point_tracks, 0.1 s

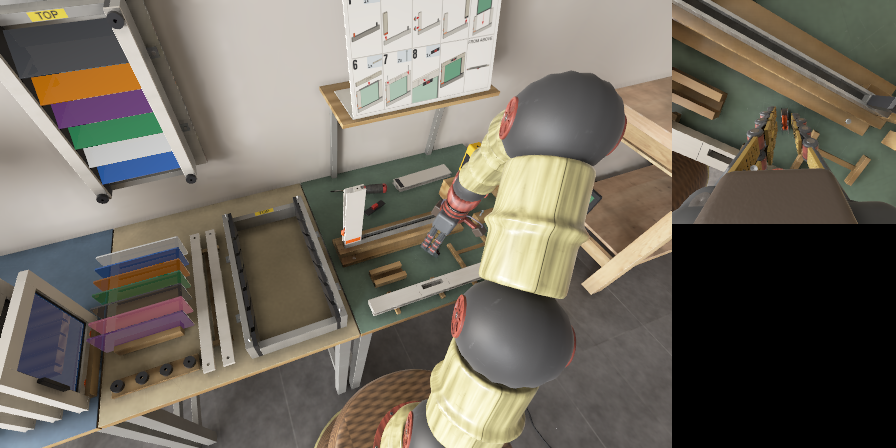R 292 58 997, -9 55 83, 65 -60 46, 24. Base. Head -19 52. Camera 867, 0 -62 -79
0: (446.1, 220.4, 0.897)
1: (427.7, 246.8, 0.987)
2: (435.2, 237.8, 1.007)
base: (0.000, 0.000, 0.000)
head: (-0.330, 0.900)

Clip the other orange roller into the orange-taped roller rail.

0: (446.1, 220.1, 0.899)
1: (429.7, 244.3, 0.994)
2: (433.1, 240.2, 1.004)
